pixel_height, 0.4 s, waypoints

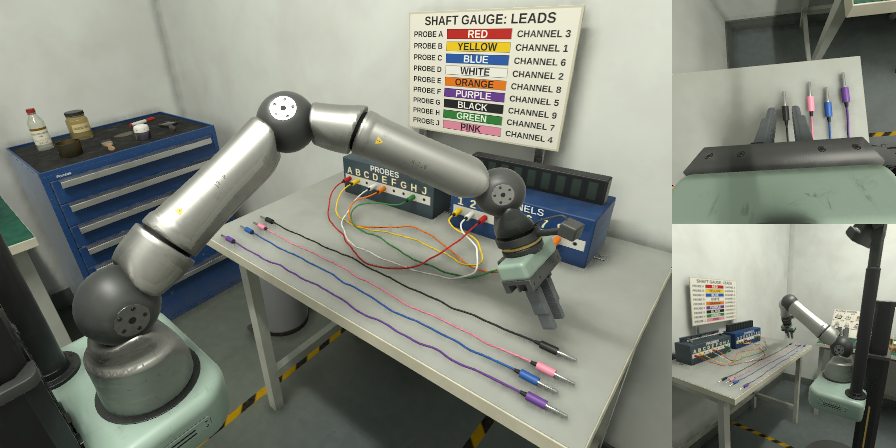R 317 485 535, 36 87 -35, -70 0 -71, 22. Base. Camera 557, -4 47 88, 100 7 0

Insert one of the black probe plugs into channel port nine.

R545341016493500493500 B500500500
